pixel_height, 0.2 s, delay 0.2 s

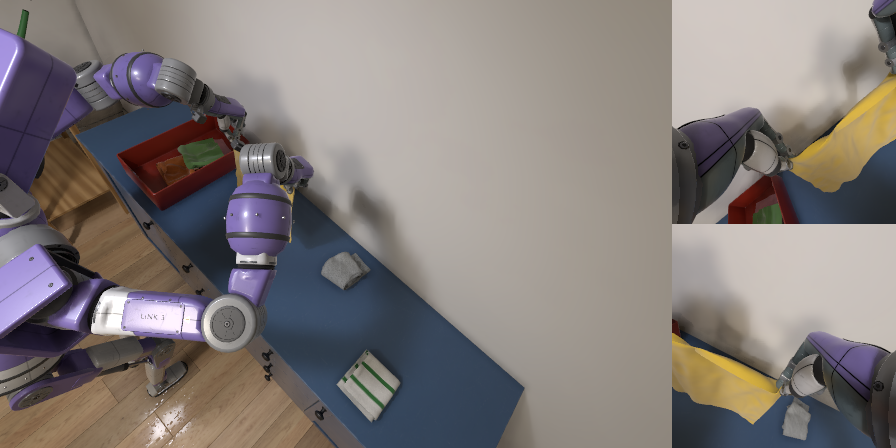R -9 667 528, -7 99 7, 70 0 71, 0, tips 7 43 124, 17 47 124, 6 45 63, -10 43 55. L -170 667 677, 0 100 0, -77 0 -63, 0, tips 15 -41 125, 25 -47 125, 6 -47 125, -10 -43 56. Base. Camera 1000, 14 83 53, 99 -16 0

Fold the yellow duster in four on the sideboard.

R289186333t510523491i504481490m500499501r500500500 L233136333t502477490i495510495m499510494r500500500 B500500500
